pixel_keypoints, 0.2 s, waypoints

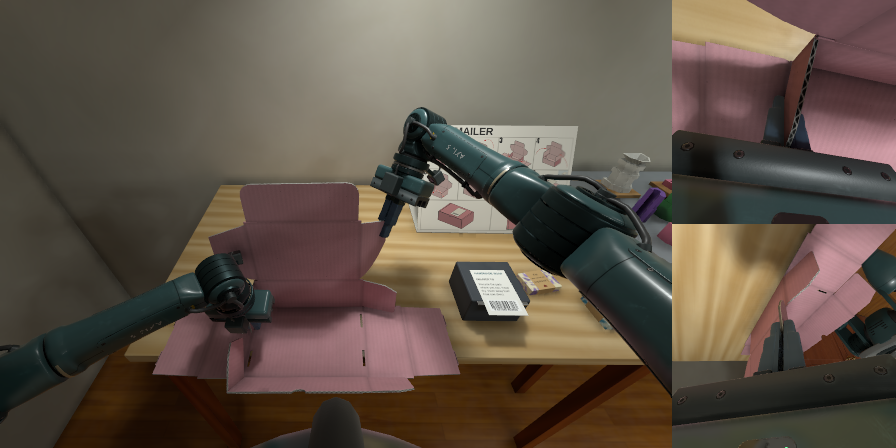R 96 13 596, -33 91 27, 64 42 -64, 2. L -173 210 619, 2 60 80, 100 1 -4, 3. Base. Head 0 40. Camera 575, 0 -77 -64

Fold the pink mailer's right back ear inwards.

R582437449549513473553520475 L404618517423652511416652511 B500500500 E504500
